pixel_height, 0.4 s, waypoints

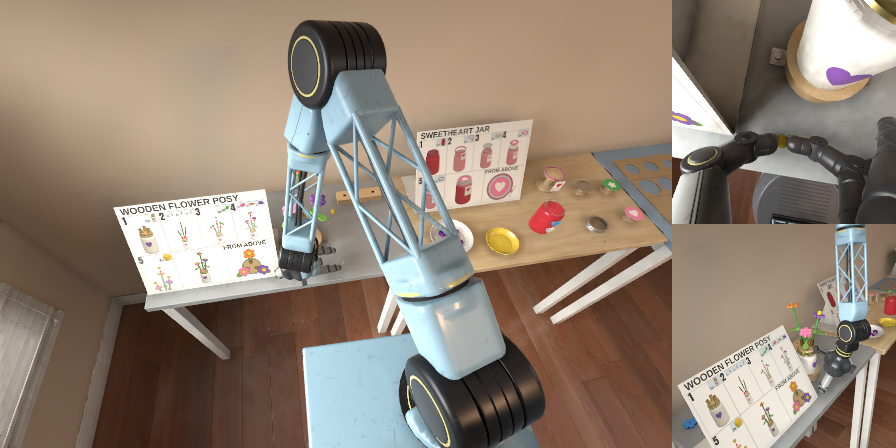R -118 968 498, -8 94 34, 95 -3 30, 9, tips 0 -19 158, 30 120 161, 0 13 160, -30 120 161. Base. Camera 981, 0 82 58, 100 0 0

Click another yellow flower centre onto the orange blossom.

R299267023500500500491t500505497i500488508m500492496r500490508 B500500500
